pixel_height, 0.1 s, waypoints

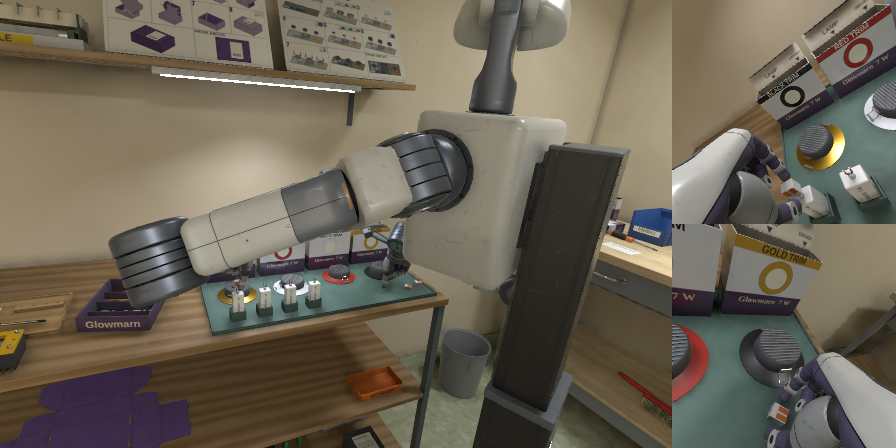R 200 540 1115, -16 99 6, 34 0 94, 17, tips 15 24 125, 15 70 126, 6 44 74, -10 40 66, -21 39 60. L -212 447 871, -8 99 12, 56 15 -81, 11, tips 15 -28 124, 15 -65 125, 6 -43 74, -10 -40 67, -21 -39 59. Camera 564, 2 31 95, 100 -7 0

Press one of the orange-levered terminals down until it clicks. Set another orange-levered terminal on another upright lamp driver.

R385280024500502500501t500499500i500500500m500500500r500500500l501500499 L237280117500500500501t500500500i500500500m500500499r500500500l500500501
